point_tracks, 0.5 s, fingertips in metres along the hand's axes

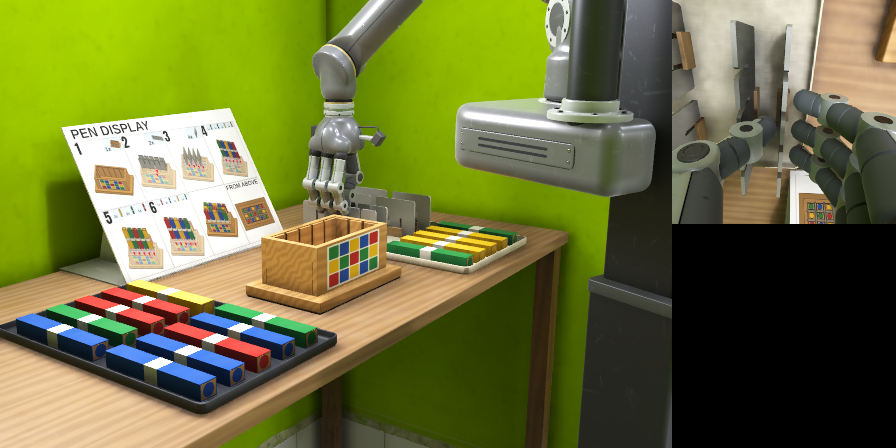R 5 -42 1612, 0 97 24, -58 19 -79, 13, tips 0 -20 176, 30 17 178, 0 17 178, -30 17 178. Base. Camera 433, 0 -97 -24
0: (337.8, 142.7, 1.583)
1: (342.3, 200.5, 1.625)
2: (332.7, 203.4, 1.598)
3 thumb: (0.000, -0.020, 0.176)
4 index: (0.030, 0.017, 0.178)
5 middle: (0.000, 0.017, 0.178)
6 ring: (-0.030, 0.017, 0.178)
base: (0.000, 0.000, 0.000)

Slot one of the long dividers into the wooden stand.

0: (337.8, 142.7, 1.583)
1: (340.5, 201.0, 1.620)
2: (334.7, 202.8, 1.604)
3 thumb: (0.000, -0.011, 0.175)
4 index: (0.030, 0.010, 0.178)
5 middle: (0.000, 0.010, 0.178)
6 ring: (-0.030, 0.010, 0.178)
